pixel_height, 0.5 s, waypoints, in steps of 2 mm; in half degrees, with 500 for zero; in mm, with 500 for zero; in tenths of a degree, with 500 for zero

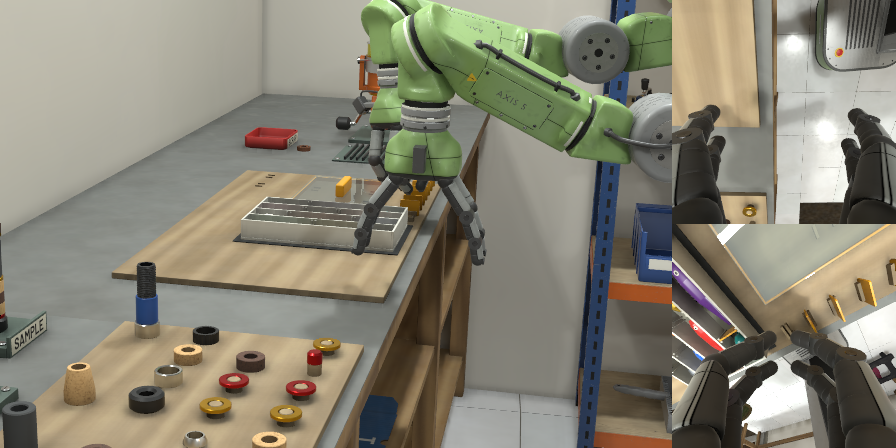R 117 393 1684, 11 99 -11, 68 1 74, 13, tips 19 -15 147, 18 15 146, -18 15 147, -18 -15 147. L 115 392 1341, 0 100 0, 98 0 -20, 126, tips 18 74 147, 18 -74 147, -18 -74 146, -18 74 147. Base. Camera 1262, 1 26 96, 100 -3 0

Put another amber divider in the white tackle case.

R421178435500437500501t500501500i500500500m500500500r500500500 L419245435t500500500i500500500m500500501r500499500 B500500500
